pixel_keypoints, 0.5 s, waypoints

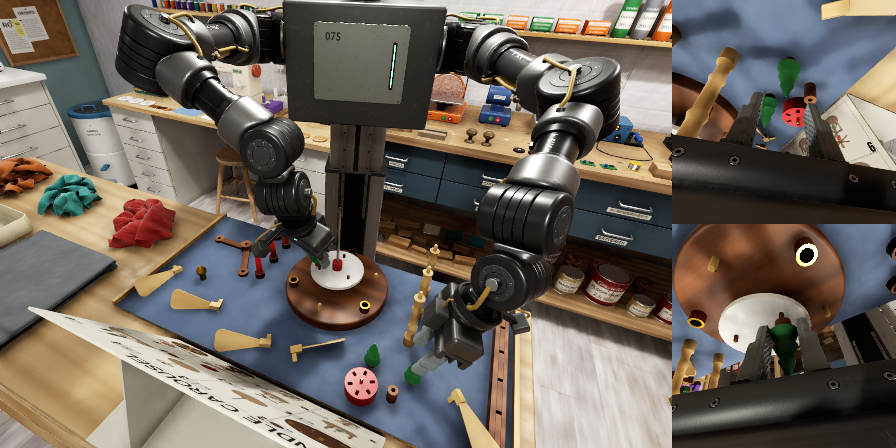R -37 72 714, 23 58 78, -74 -41 53, 28. L 139 211 555, -39 69 61, -22 57 -79, 44. Camera 587, 3 -81 -59

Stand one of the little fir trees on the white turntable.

R464507511488561513476549505 L629633500
